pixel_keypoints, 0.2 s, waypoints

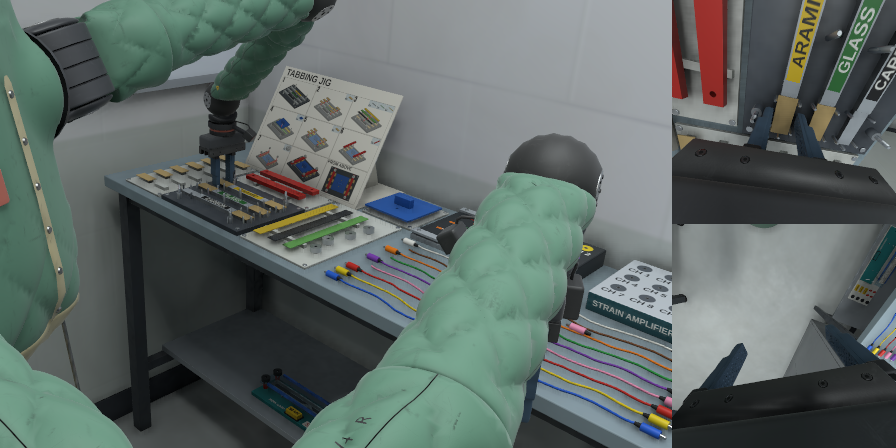R 186 152 759, -6 92 39, 19 -38 91, 110. L -287 -114 1882, -5 92 39, -69 25 -68, 31. Base. Camera 1500, 5 -92 -39

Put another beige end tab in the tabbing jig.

R698564500 L385349495377421494395414496 B500500500
